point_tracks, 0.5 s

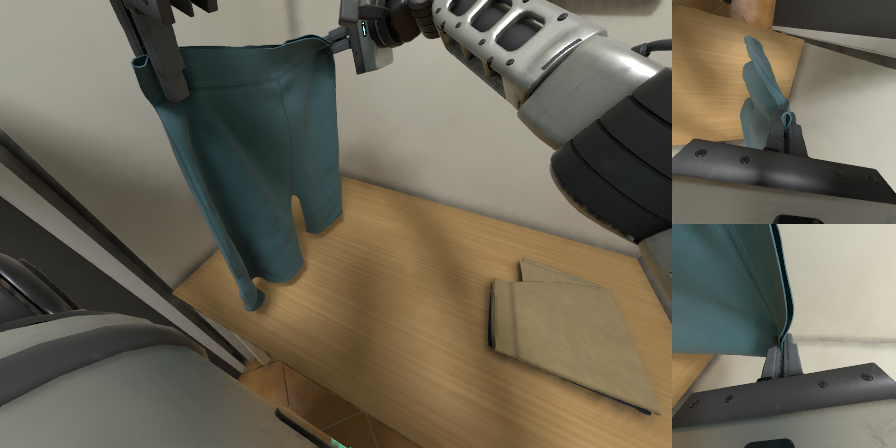R -14 -336 421, -68 -27 68, -28 -76 -58, 3. L -163 -138 218, -26 45 86, -84 -54 3, 4. Base. Head 26 46. Camera 556, 0 -70 -72
0: (379.9, 21.8, 0.340)
1: (329.2, 51.2, 0.428)
2: (325.4, 36.0, 0.414)
10: (78.6, -150.4, 0.115)
11: (157.4, 74.5, 0.218)
12: (177.4, 87.3, 0.218)
base: (0.000, 0.000, 0.000)
head: (0.449, 0.800)

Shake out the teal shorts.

0: (379.9, 21.8, 0.339)
1: (328.9, 50.0, 0.427)
2: (325.7, 36.8, 0.415)
10: (77.1, -152.6, 0.115)
11: (156.1, 73.5, 0.218)
12: (177.8, 87.3, 0.217)
